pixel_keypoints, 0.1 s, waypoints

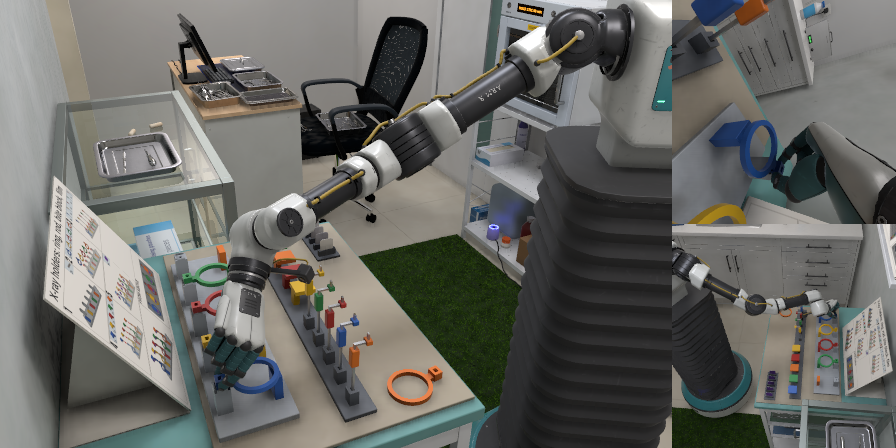R -169 228 844, -49 86 17, 36 38 -85, 6, tips 16 31 124, 16 59 126, 7 45 62, -10 43 56, -22 42 51. Base. Camera 686, -1 -88 -48

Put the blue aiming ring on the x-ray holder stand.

R423627499385720497387733503t502514496i502487495m500500500r500500500l500500500 B500500500
